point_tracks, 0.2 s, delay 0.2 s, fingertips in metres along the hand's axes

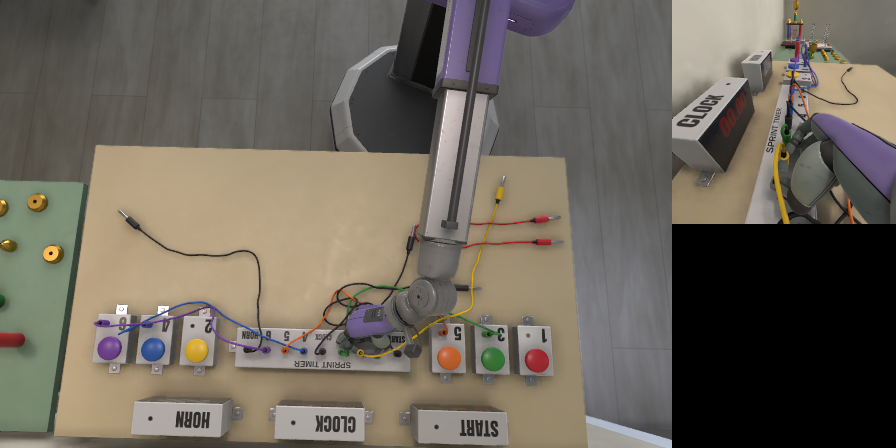R 50 264 1034, -4 75 66, -97 -19 16, 0, tips 18 37 104, 19 59 103, 7 33 70, -8 28 64, -17 31 56. Base. Camera 1120, 0 -23 -97
0: (364.4, 316.0, 0.955)
1: (364.6, 354.1, 1.033)
2: (355.0, 351.8, 1.036)
3 thumb: (0.018, 0.037, 0.104)
4 index: (0.019, 0.059, 0.103)
5 middle: (0.007, 0.033, 0.070)
6 ring: (-0.008, 0.028, 0.064)
7 little: (-0.017, 0.031, 0.056)
base: (0.000, 0.000, 0.000)

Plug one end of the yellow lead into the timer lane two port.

0: (364.0, 316.5, 0.962)
1: (364.3, 354.2, 1.040)
2: (354.7, 351.9, 1.043)
3 thumb: (0.022, 0.065, 0.081)
4 index: (0.026, 0.033, 0.080)
6 ring: (-0.008, 0.028, 0.063)
7 little: (-0.016, 0.031, 0.057)
